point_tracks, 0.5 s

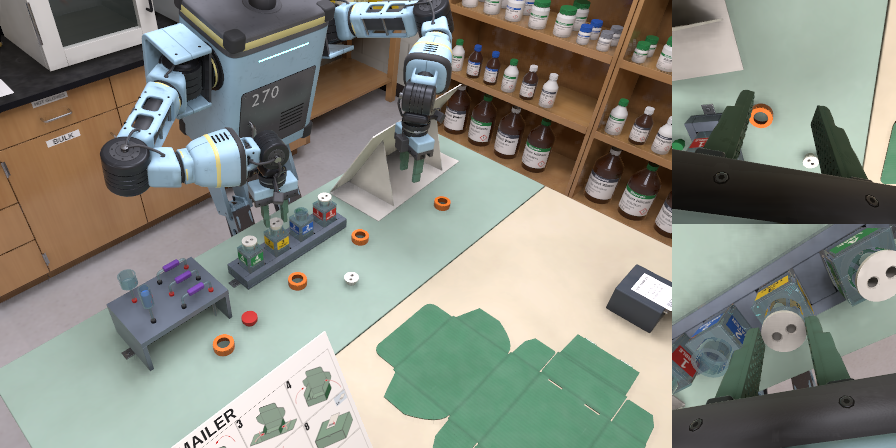R -152 -12 1409, -2 75 66, -89 29 -35, 36. L 191 -136 1447, -1 76 65, 43 59 -68, 50. Base. Camera 1044, 2 -76 -65
0: (271.6, 179.9, 1.330)
1: (284.7, 215.0, 1.419)
2: (264.1, 221.4, 1.399)
10: (413.9, 130.1, 1.369)
11: (416.2, 177.6, 1.423)
12: (402.1, 163.3, 1.471)
base: (0.000, 0.000, 0.000)

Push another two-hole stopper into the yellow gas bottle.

0: (272.2, 187.4, 1.344)
1: (281.9, 222.6, 1.430)
2: (268.0, 227.1, 1.417)
10: (413.9, 130.2, 1.369)
11: (416.2, 177.8, 1.423)
12: (402.1, 163.4, 1.471)
